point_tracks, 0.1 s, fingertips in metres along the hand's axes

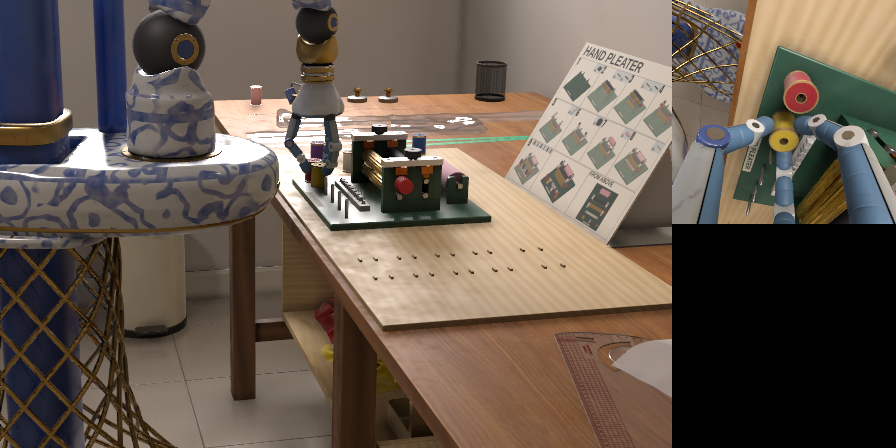R -30 -104 1990, 1 97 24, 100 -2 6, 27, tips 0 -21 146, 17 10 147, -21 12 146. Base. Camera 1338, 2 -96 -29
0: (317.0, 96.9, 1.962)
1: (304.7, 164.6, 1.989)
2: (331.2, 164.0, 1.992)
3 thumb: (0.000, -0.021, 0.146)
4 index: (0.017, 0.010, 0.147)
5 middle: (-0.021, 0.012, 0.146)
base: (0.000, 0.000, 0.000)

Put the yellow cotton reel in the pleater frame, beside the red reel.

0: (317.3, 80.0, 1.953)
1: (302.1, 148.3, 1.980)
2: (334.2, 147.6, 1.983)
3 thumb: (0.000, -0.028, 0.146)
4 index: (0.023, 0.014, 0.147)
5 middle: (-0.026, 0.015, 0.146)
